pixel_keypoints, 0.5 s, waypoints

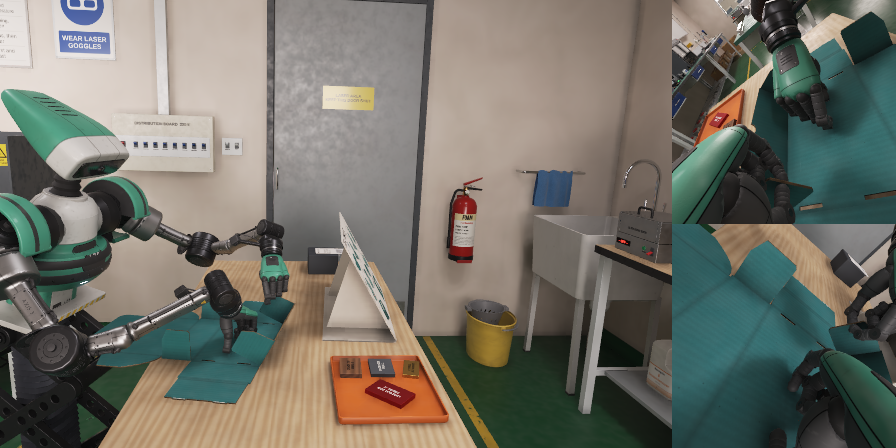R -252 304 1222, -1 97 23, 17 -23 96, 26, tips 16 19 107, 16 76 108, 6 44 74, -10 40 66, -22 39 60. L -186 221 1342, -1 100 8, -21 -8 97, 0, tips 15 -40 106, 19 -54 108, 6 -45 61, -10 -43 56, -22 -42 51. Base. Camera 546, 3 -98 -20

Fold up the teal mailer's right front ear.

R397623499395699498403683504t496494502i500500500m500500500r500500500l500500501 L437548497436613497437616497t500504500i500496500m500500501r500501500l501501500 B500500500
